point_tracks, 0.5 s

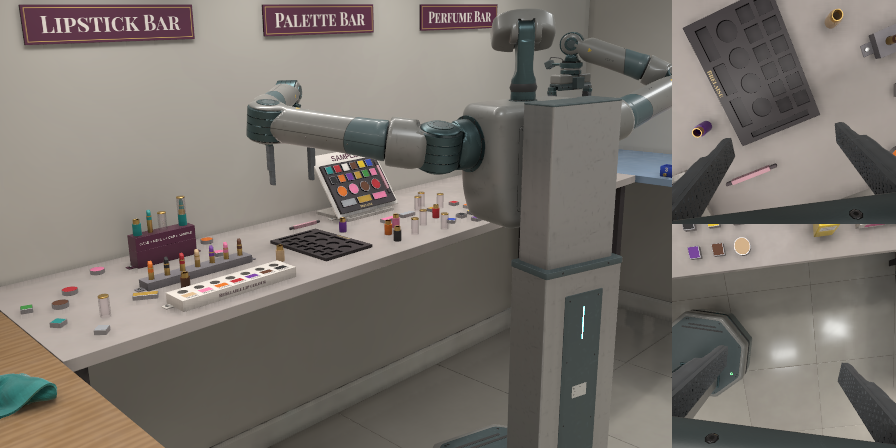R 745 -312 2260, 3 97 26, 89 -15 42, 128. L -133 -139 2142, 3 97 26, -89 15 -43, 116. Base. Camera 622, -3 -96 -26
0: (569.0, 87.8, 2.229)
1: (549.5, 127.7, 2.229)
2: (584.3, 123.7, 2.292)
10: (289.3, 138.1, 2.111)
11: (270.5, 180.2, 2.113)
12: (311.6, 174.8, 2.172)
base: (0.000, 0.000, 0.000)

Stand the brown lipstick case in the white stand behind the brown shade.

0: (569.2, 87.6, 2.228)
1: (549.6, 127.6, 2.228)
2: (584.4, 123.5, 2.290)
10: (268.6, 150.6, 2.034)
11: (263.6, 192.9, 2.046)
12: (278.1, 189.4, 2.085)
